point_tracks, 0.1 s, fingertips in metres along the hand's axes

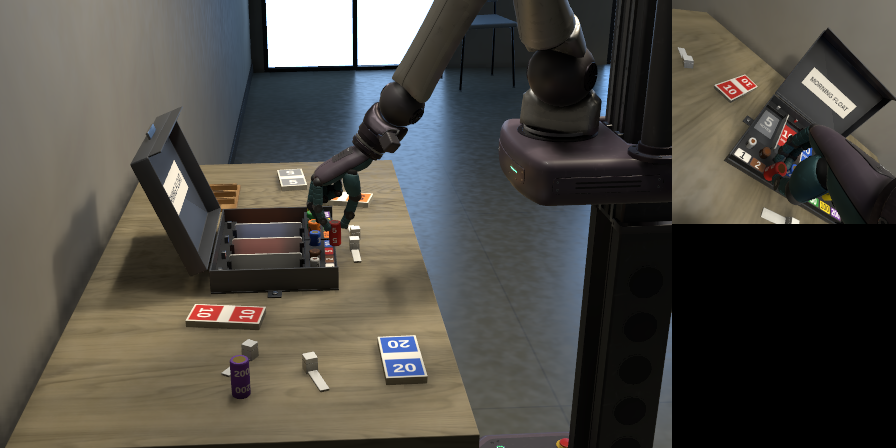R -2 -4 1562, 0 93 37, -100 1 -3, 13, tips 15 31 124, 24 60 125, 6 59 125, -10 42 56, -22 41 51. Base. Camera 671, -1 -93 -37
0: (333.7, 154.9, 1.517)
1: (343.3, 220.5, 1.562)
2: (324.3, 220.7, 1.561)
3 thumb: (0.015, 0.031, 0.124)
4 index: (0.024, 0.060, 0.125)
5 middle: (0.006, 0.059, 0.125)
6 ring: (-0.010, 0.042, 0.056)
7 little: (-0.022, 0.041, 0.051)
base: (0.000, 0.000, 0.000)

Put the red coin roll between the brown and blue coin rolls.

0: (314.4, 158.2, 1.534)
1: (320.6, 223.0, 1.579)
2: (309.1, 223.1, 1.579)
3 thumb: (0.017, 0.045, 0.120)
4 index: (0.022, 0.052, 0.123)
5 middle: (0.006, 0.053, 0.122)
6 ring: (-0.011, 0.042, 0.056)
7 little: (-0.021, 0.041, 0.051)
